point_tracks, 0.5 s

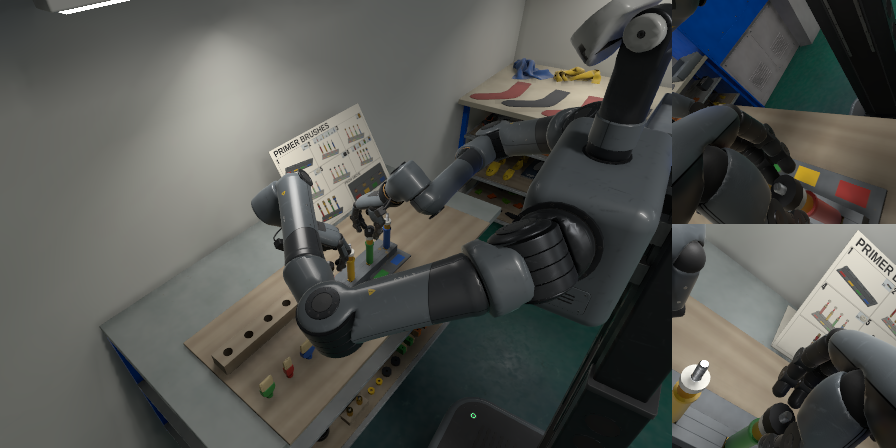R 85 17 1116, 5 78 63, -70 -42 58, 34, tips 17 22 123, 26 72 124, 6 72 125, -13 40 66. L -18 100 1028, 6 78 63, -98 17 -12, 34, tips 17 -22 123, 26 -72 124, 6 -72 124, -13 -40 66. Camera 875, -6 -78 -63
0: (367.2, 191.6, 1.041)
1: (375.2, 233.8, 1.100)
2: (359.9, 224.9, 1.132)
3: (0.017, 0.022, 0.123)
4: (0.026, 0.072, 0.124)
5: (0.006, 0.072, 0.125)
6: (-0.013, 0.040, 0.066)
10: (323.7, 226.3, 0.953)
11: (316.5, 266.7, 1.025)
12: (338.4, 262.7, 1.031)
13: (0.017, -0.022, 0.123)
14: (0.026, -0.072, 0.124)
15: (0.006, -0.072, 0.124)
16: (-0.013, -0.040, 0.066)

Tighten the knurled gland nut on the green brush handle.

0: (367.5, 192.3, 1.039)
1: (377.9, 227.7, 1.119)
2: (358.1, 232.3, 1.110)
3: (0.017, 0.021, 0.123)
4: (0.025, 0.072, 0.124)
10: (324.0, 226.3, 0.953)
11: (323.4, 272.2, 1.010)
12: (332.4, 257.3, 1.047)
13: (0.017, -0.021, 0.123)
15: (0.006, -0.071, 0.124)
